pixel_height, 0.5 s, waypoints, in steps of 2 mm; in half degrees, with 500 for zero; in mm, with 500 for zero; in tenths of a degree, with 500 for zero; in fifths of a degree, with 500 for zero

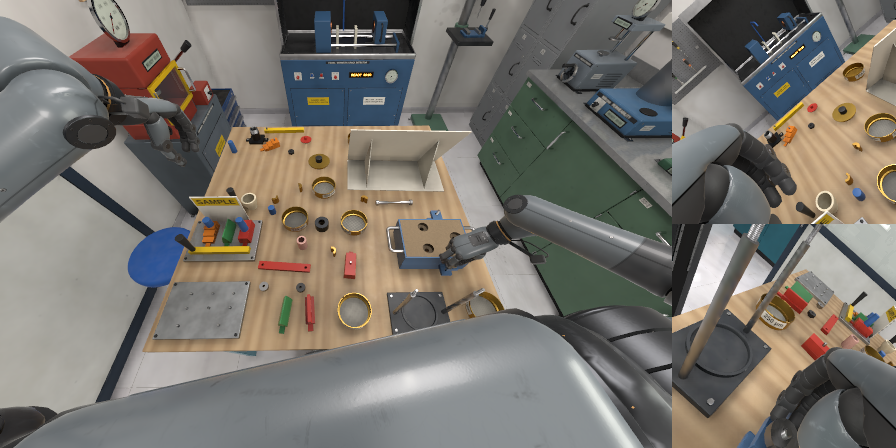R 361 631 274, -1 100 0, -99 -1 -12, 21, tips 17 28 123, 25 64 124, 6 66 124, -13 40 61. L -309 302 374, 0 100 1, -6 1 -100, 26, tips 16 -25 124, 25 -68 124, 6 -68 125, -13 -40 67. Base. Head -11 57. Camera 1589, 0 84 55, 100 0 0

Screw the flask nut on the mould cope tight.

R454261479500571500507t500496499i500504499m500504499r500500502 L184151643500500500501t500500500i500500500m500500500r500500500 B500500500 E501500
